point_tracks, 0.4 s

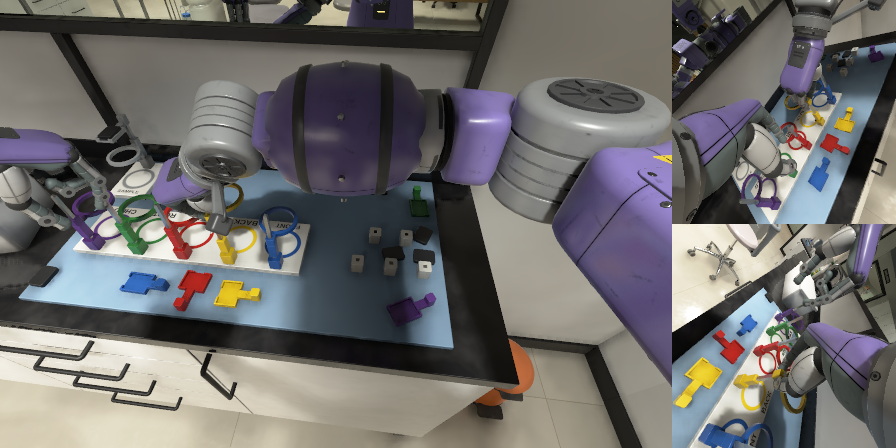R -197 -16 479, 5 35 93, -99 -11 9, 3, tips 16 34 124, 17 58 125, 7 45 64, -10 42 56. L -335 -17 406, 0 66 75, -63 58 -51, 17, tips 15 -24 124, 15 -70 125, 7 -44 74, -10 -41 66. Base. Head 6 49. Camera 497, 0 -66 -75
0: (164.0, 174.3, 0.367)
1: (214.9, 213.7, 0.478)
2: (200.9, 212.2, 0.480)
3: (0.016, 0.034, 0.124)
4: (0.017, 0.058, 0.125)
5: (0.007, 0.045, 0.064)
6: (-0.010, 0.042, 0.056)
10: (7.0, 128.7, 0.316)
11: (64.3, 218.0, 0.396)
12: (94.3, 202.0, 0.416)
13: (0.015, -0.024, 0.124)
14: (0.015, -0.070, 0.125)
15: (0.007, -0.044, 0.074)
16: (-0.010, -0.041, 0.066)
base: (0.000, 0.000, 0.000)
head: (0.104, 0.853)

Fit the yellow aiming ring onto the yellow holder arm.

0: (164.4, 216.1, 0.377)
1: (218.3, 223.5, 0.495)
2: (206.5, 222.1, 0.497)
3: (0.018, 0.049, 0.119)
4: (0.019, 0.042, 0.119)
10: (6.9, 128.4, 0.316)
11: (64.4, 217.6, 0.397)
12: (94.3, 201.8, 0.416)
14: (0.015, -0.069, 0.125)
15: (0.006, -0.044, 0.074)
head: (0.102, 0.850)
